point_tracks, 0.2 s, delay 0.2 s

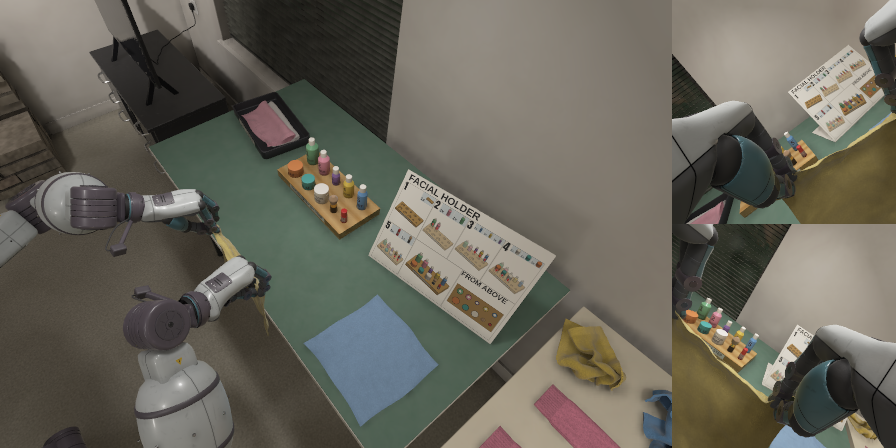R -181 142 888, 27 34 90, 63 -77 10, 0, tips 20 50 153, 34 59 154, 5 60 154. L -304 7 973, 34 42 84, -82 57 5, 0, tips 21 -50 154, 31 -64 155, 5 -60 154. Base. Camera 1054, -1 -60 -80
0: (225.2, 275.1, 0.780)
1: (250.1, 290.7, 0.887)
2: (255.9, 283.5, 0.890)
3: (0.020, 0.050, 0.153)
4: (0.034, 0.059, 0.154)
5: (0.005, 0.060, 0.154)
10: (176.3, 203.5, 0.872)
11: (206.4, 228.4, 0.973)
12: (213.0, 223.7, 0.972)
13: (0.021, -0.050, 0.154)
14: (0.031, -0.064, 0.155)
15: (0.005, -0.060, 0.154)
base: (0.000, 0.000, 0.000)

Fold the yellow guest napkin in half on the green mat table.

0: (222.3, 278.6, 0.781)
1: (247.5, 293.8, 0.888)
2: (253.3, 286.7, 0.891)
3: (0.024, 0.071, 0.144)
4: (0.029, 0.046, 0.148)
5: (0.006, 0.053, 0.150)
10: (173.9, 206.4, 0.873)
11: (204.1, 231.0, 0.975)
12: (210.7, 226.3, 0.974)
13: (0.024, -0.075, 0.144)
14: (0.029, -0.045, 0.148)
15: (0.007, -0.054, 0.151)
